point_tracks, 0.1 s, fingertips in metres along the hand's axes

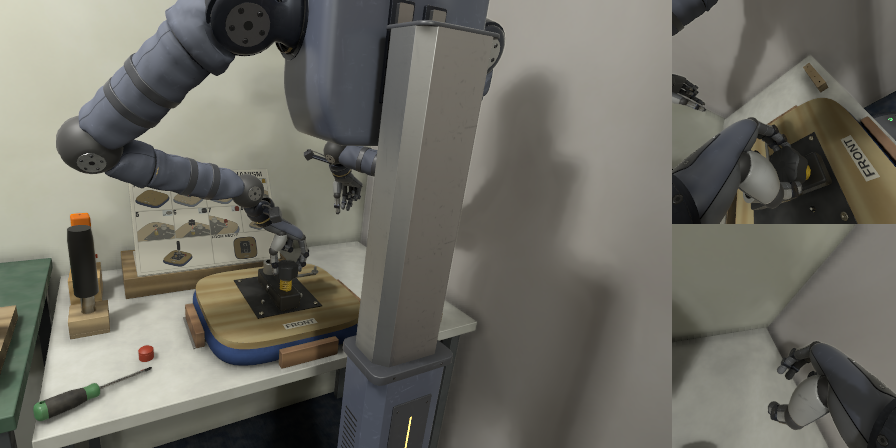R 19 -52 1338, -8 95 31, 45 -25 86, 41, tips 15 19 124, 24 75 125, 6 75 125, -10 40 66, -22 39 59. L -117 105 1009, -9 94 31, -81 11 -57, 44, tips 16 -15 125, 24 -73 125, 6 -75 125, -10 -42 57, -22 -42 51. Base. Camera 589, 8 -95 -31
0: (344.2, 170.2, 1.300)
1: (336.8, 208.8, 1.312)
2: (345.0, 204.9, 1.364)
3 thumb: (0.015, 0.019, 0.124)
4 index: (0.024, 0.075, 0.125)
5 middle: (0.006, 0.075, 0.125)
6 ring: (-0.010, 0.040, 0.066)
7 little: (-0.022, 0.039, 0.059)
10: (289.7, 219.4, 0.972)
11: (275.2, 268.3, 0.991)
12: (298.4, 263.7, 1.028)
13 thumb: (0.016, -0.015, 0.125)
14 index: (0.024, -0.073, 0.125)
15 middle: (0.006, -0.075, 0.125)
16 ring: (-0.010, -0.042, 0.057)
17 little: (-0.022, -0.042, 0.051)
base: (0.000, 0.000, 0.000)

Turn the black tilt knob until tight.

0: (344.4, 170.3, 1.301)
1: (337.0, 208.9, 1.312)
2: (345.2, 204.9, 1.364)
3 thumb: (0.015, 0.020, 0.124)
6 ring: (-0.010, 0.041, 0.065)
10: (289.5, 219.3, 0.972)
11: (276.6, 266.0, 1.004)
12: (297.0, 265.6, 1.017)
13 thumb: (0.018, -0.060, 0.109)
14 index: (0.021, -0.051, 0.119)
15 middle: (0.006, -0.052, 0.117)
16 ring: (-0.010, -0.043, 0.056)
17 little: (-0.021, -0.041, 0.051)
